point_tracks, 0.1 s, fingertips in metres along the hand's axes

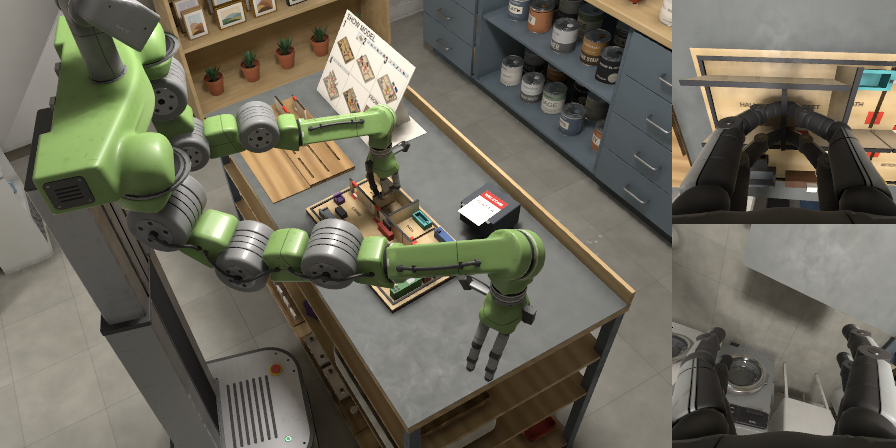R 305 218 1204, 10 67 73, 60 -62 50, 126, tips 18 -74 147, 18 74 147, -18 74 147, -18 -74 147. L 135 -93 1812, 10 66 74, 52 60 -61, 0, tips 19 8 146, 18 -9 146, -18 -8 146, -18 8 146. Base. Camera 1353, -10 -68 -73
0: (504.8, 302.0, 1.116)
1: (479.3, 368.4, 1.168)
2: (516.7, 312.5, 1.240)
3 thumb: (0.018, -0.074, 0.147)
4 index: (0.018, 0.074, 0.147)
5 middle: (-0.018, 0.074, 0.147)
6 ring: (-0.018, -0.074, 0.147)
10: (380.8, 158.6, 1.723)
11: (385.0, 192.1, 1.806)
12: (380.9, 188.0, 1.818)
13 thumb: (0.019, 0.008, 0.146)
14 index: (0.018, -0.009, 0.146)
15 middle: (-0.018, -0.008, 0.146)
16 ring: (-0.018, 0.008, 0.146)
base: (0.000, 0.000, 0.000)

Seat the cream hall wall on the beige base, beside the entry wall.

0: (504.6, 302.1, 1.116)
1: (479.2, 368.5, 1.167)
2: (516.6, 312.6, 1.240)
10: (378.0, 160.7, 1.722)
11: (384.3, 192.9, 1.807)
12: (380.3, 188.8, 1.819)
13 thumb: (0.019, -0.006, 0.140)
14 index: (0.018, 0.010, 0.137)
15 middle: (-0.018, 0.011, 0.136)
16 ring: (-0.018, -0.010, 0.137)
